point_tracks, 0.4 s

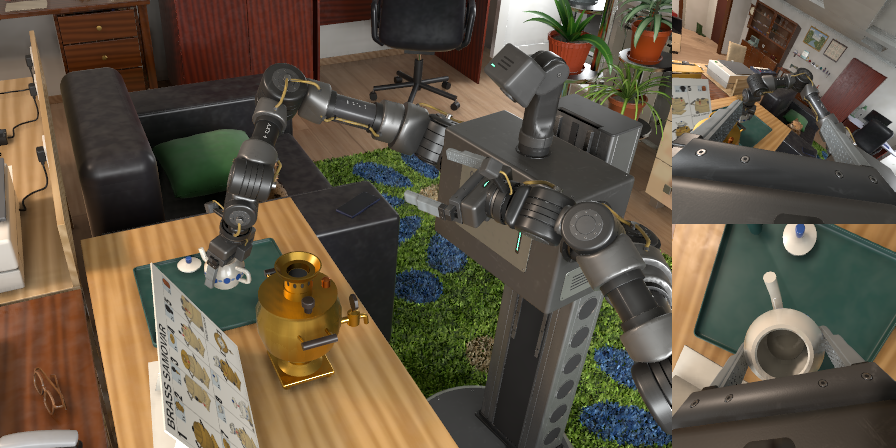R -257 107 1604, -28 69 66, 52 -47 71, 92. L 164 -81 1176, -73 -33 60, 65 -62 44, 110. Base. Camera 1094, 1 -83 -56
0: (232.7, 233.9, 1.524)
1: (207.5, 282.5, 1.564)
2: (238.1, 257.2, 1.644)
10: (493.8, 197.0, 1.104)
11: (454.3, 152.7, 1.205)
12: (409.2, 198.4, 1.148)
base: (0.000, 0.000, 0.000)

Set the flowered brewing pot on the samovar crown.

0: (239.0, 217.7, 1.493)
1: (218.6, 271.0, 1.524)
2: (233.5, 245.4, 1.603)
10: (493.8, 197.1, 1.104)
11: (454.2, 152.8, 1.205)
12: (409.1, 198.5, 1.148)
